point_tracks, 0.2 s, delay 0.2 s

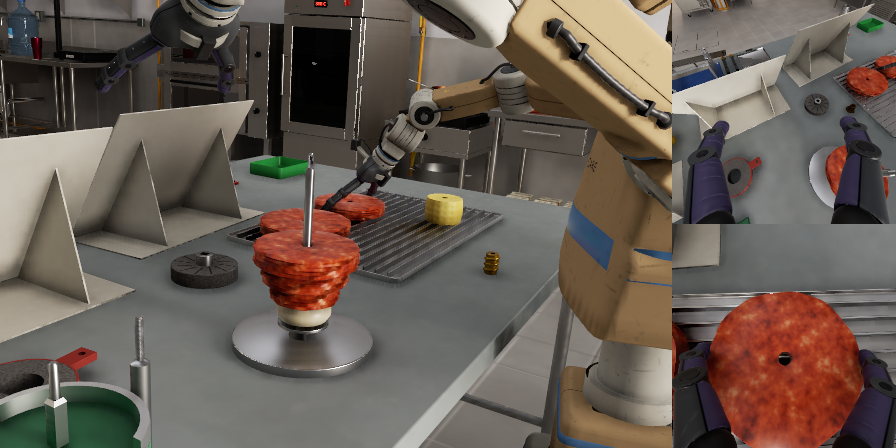R 26 -50 1605, -54 63 56, 59 -19 78, 126, tips 0 -87 138, 0 90 136. L -200 -167 797, -47 38 80, 84 -10 54, 126, tips 0 75 146, 0 -74 147. Base. Camera 1267, 6 -96 -27
0: (374.5, 167.9, 1.538)
1: (327.6, 207.2, 1.548)
2: (363.0, 197.3, 1.662)
3: (0.000, -0.087, 0.138)
4: (0.000, 0.090, 0.136)
10: (197.5, 19.8, 0.701)
11: (223.4, 82.9, 0.836)
12: (103.7, 81.4, 0.758)
13: (0.000, 0.075, 0.146)
14: (0.000, -0.074, 0.147)
base: (0.000, 0.000, 0.000)

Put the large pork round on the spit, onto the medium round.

0: (371.4, 145.3, 1.506)
1: (323.9, 186.0, 1.510)
2: (357.4, 176.7, 1.629)
3: (0.000, -0.057, 0.148)
4: (0.000, 0.042, 0.149)
10: (198.0, 19.3, 0.701)
11: (223.9, 82.4, 0.836)
12: (104.2, 81.0, 0.758)
